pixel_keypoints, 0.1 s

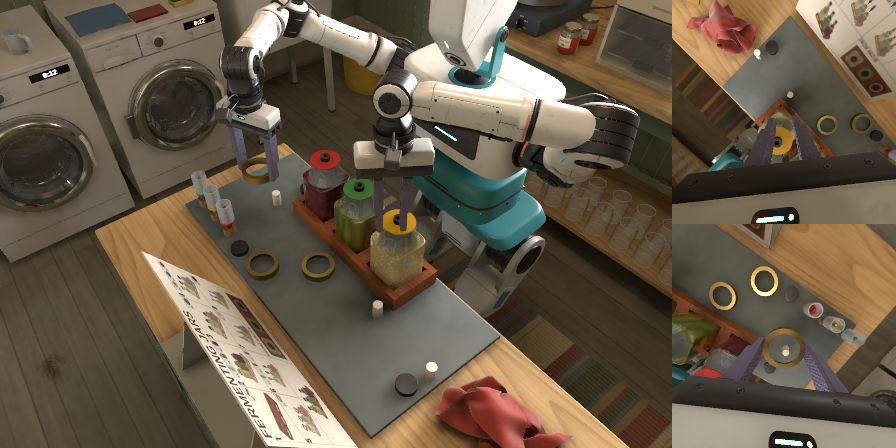R -175 -124 1180, 3 70 72, -87 -33 36, 74. L 102 -1 970, 4 76 64, -100 6 0, 32. Base. Camera 1824, -3 -69 -72

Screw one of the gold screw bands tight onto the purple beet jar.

R430324475454399484419389471 L546434473535520471560505487 B500500500
